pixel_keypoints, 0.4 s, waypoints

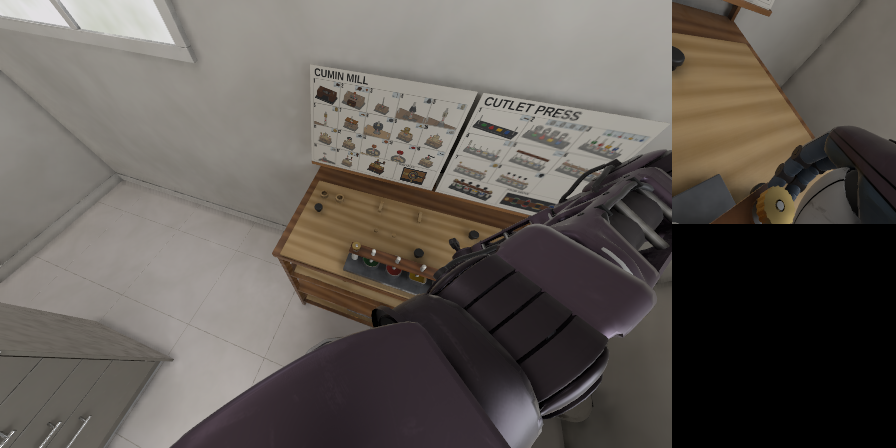R 396 170 653, 0 54 84, 100 -4 2, 21, tips 12 21 104, 20 55 105, 6 55 105, -8 33 52, -17 33 47. Base. Head -30 57. Camera 765, 0 -54 -84

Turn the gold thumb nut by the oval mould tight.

R658562500630581508639590492t503515496i499493498m500495499r500500498l500501498 B500500500 E499499
